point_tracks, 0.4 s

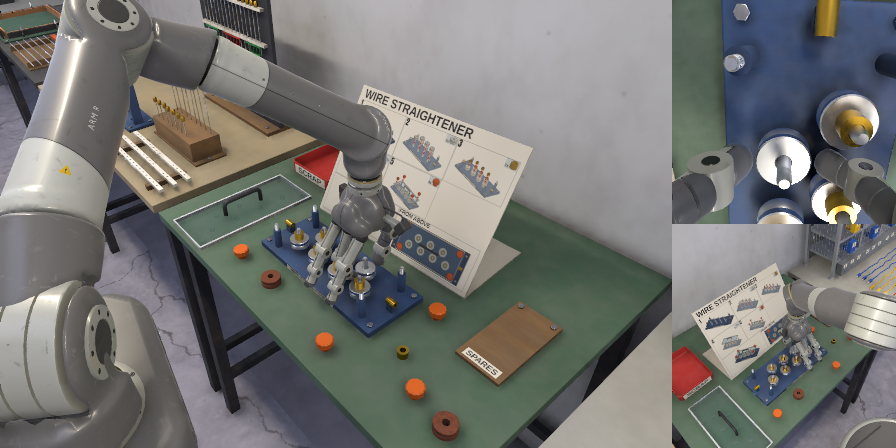R 56 76 1019, 4 80 60, -78 40 -48, 43, tips 0 -34 176, 30 107 170, 0 32 178, -30 109 169. Base. Camera 725, -4 -80 -60
0: (364.0, 212.2, 0.947)
1: (376.5, 255.5, 1.035)
2: (351.7, 270.0, 1.004)
3: (0.000, -0.034, 0.176)
4: (0.030, 0.107, 0.170)
5: (0.000, 0.032, 0.178)
6: (-0.030, 0.109, 0.169)
base: (0.000, 0.000, 0.000)

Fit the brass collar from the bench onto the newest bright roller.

0: (366.0, 192.9, 0.911)
1: (378.8, 239.5, 0.999)
2: (353.0, 254.0, 0.968)
3: (0.000, -0.035, 0.176)
4: (0.030, 0.123, 0.158)
6: (-0.030, 0.124, 0.157)
